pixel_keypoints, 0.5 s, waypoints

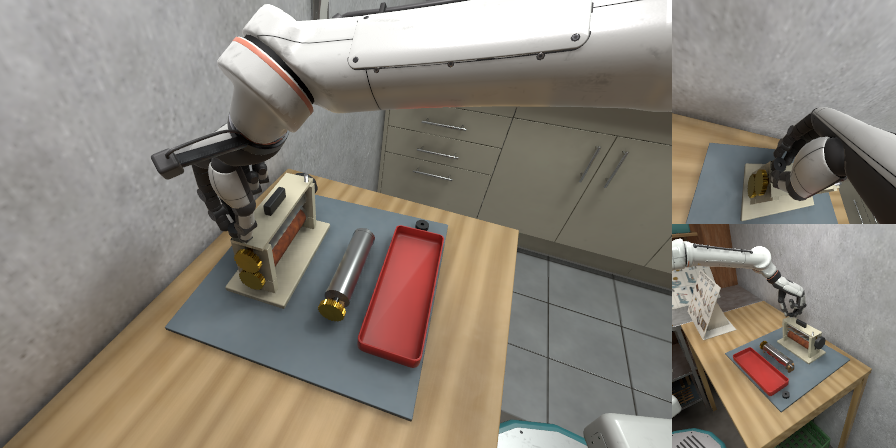R -155 -1 545, 0 74 67, -66 -50 55, 20, tips 22 45 177, 34 87 179, 9 86 178, -14 57 93, -30 55 84. Base. Camera 532, 0 -74 -67

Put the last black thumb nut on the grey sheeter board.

R384398499406503510396493490t501513497i499491498m499493497r500500492l501502493 B500500500
